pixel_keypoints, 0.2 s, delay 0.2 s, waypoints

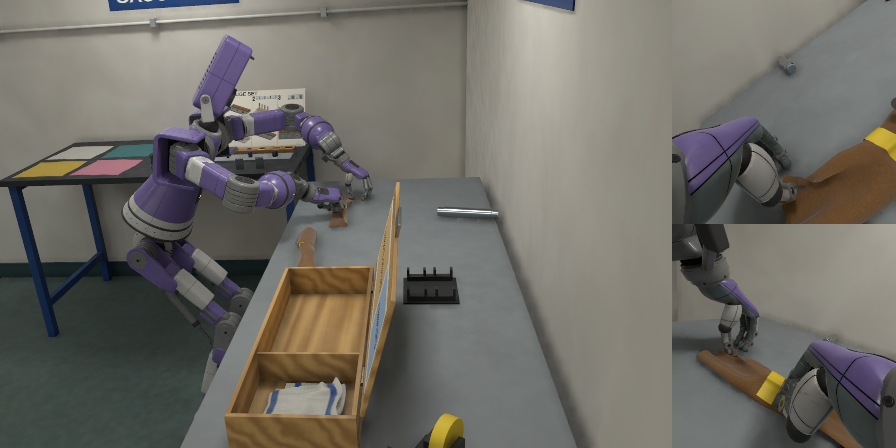R 2 -45 2175, 30 66 69, 94 -34 -8, 0, tips 21 44 80, 19 40 121, 6 44 74, -10 40 66. L 82 -102 2294, 4 95 32, -97 -5 24, 22, tips 15 -28 124, 21 -65 125, 4 -66 125, -12 -65 122. Base. Camera 1628, -6 -93 -37

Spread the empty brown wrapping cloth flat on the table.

R489444500t501501501i499500500m500500500r500501501 L518411501515458500523458501t500494500i500508500m500506500r500509500 B500501500
